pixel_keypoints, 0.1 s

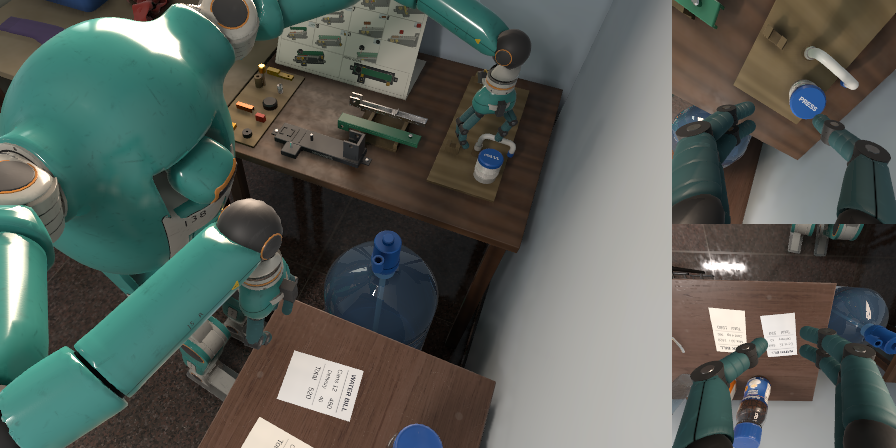R -94 143 746, 1 58 82, 33 -77 54, 35, tips 0 -27 145, 12 25 147, -12 25 147. L 334 -197 1145, 0 58 81, 99 -12 9, 64, tips 0 41 145, 12 -40 146, -12 -40 146. Base. Camera 963, 0 -58 -82

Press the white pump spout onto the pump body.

R426583500428668498445616501t500500500i500500500m500501500 L666297515664348522640368507t500500500i500499500m500500500 B500500500
